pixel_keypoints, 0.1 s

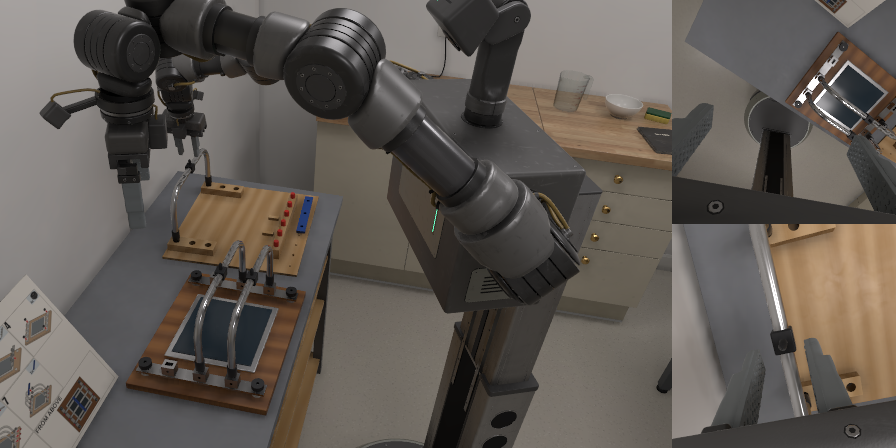R -410 -204 1646, -4 68 73, 99 13 -7, 34. L -272 -41 818, -7 81 58, -21 -58 79, 110. Base. Camera 1054, 7 -81 -58

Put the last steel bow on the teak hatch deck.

R346340503343390503361393503 L293337499 B500500500
